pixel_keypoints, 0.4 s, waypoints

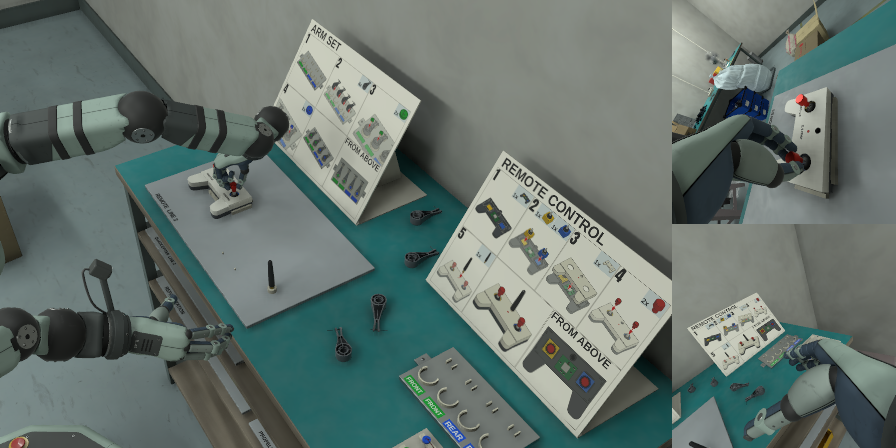R -198 133 1114, 42 -23 88, 85 44 -29, 81, tips 13 -10 103, 18 89 104, 3 90 105, -11 90 102. L -221 -86 1666, 0 76 65, 98 14 -15, 10, tips 13 -28 105, 20 -51 105, 5 -51 106, -8 -34 54. Base. Camera 1099, 0 -75 -66

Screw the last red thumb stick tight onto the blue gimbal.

R311681500336611500391660500 L393371499399442497394436501t500497498i499502499m500501499r500500499 B500500500
